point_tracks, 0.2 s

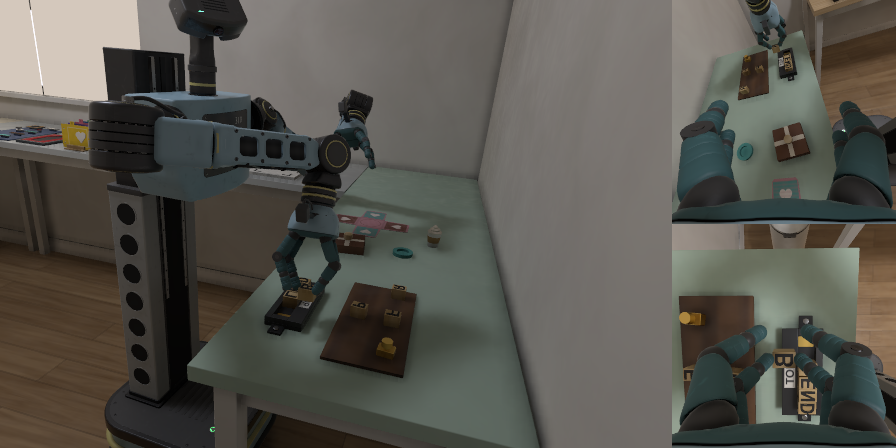R -52 101 719, -15 99 -5, -97 -14 21, 34, tips 19 -25 131, 19 25 131, -19 19 132, -19 -20 132. L 22 -152 1050, -18 80 -57, -93 6 37, 112, tips 19 66 131, 19 -66 131, -19 -66 131, -19 66 131. Camera 428, 8 -94 -35
0: (315.3, 212.6, 0.725)
1: (319.6, 285.5, 0.713)
2: (288.9, 280.1, 0.724)
3: (0.019, -0.025, 0.131)
4: (0.019, 0.025, 0.131)
5: (-0.019, 0.019, 0.132)
6: (-0.019, -0.020, 0.132)
10: (351.5, 128.4, 1.119)
11: (319.4, 164.1, 1.075)
12: (369.5, 158.0, 1.026)
13: (0.019, 0.066, 0.131)
14: (0.019, -0.066, 0.131)
15: (-0.019, -0.066, 0.131)
16: (-0.019, 0.066, 0.131)

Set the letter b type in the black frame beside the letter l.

0: (296.9, 216.0, 0.739)
1: (300.1, 287.8, 0.727)
2: (270.2, 282.0, 0.738)
5: (-0.019, 0.004, 0.127)
6: (-0.019, -0.004, 0.127)
10: (351.5, 128.4, 1.119)
11: (319.4, 164.2, 1.075)
12: (369.5, 158.1, 1.026)
